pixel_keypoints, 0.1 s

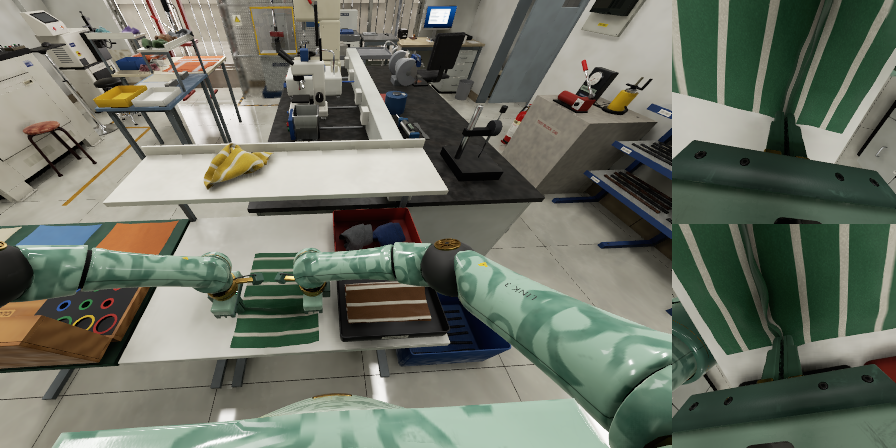R -62 240 671, -1 67 74, -6 -74 67, 2. L -283 249 662, 0 67 74, 6 74 -67, 2. Base. Head -3 48. Camera 686, 0 -67 -74

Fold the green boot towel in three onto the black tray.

R476585477479617484479610475 L386591476401623483403617475 B500500500 E499500
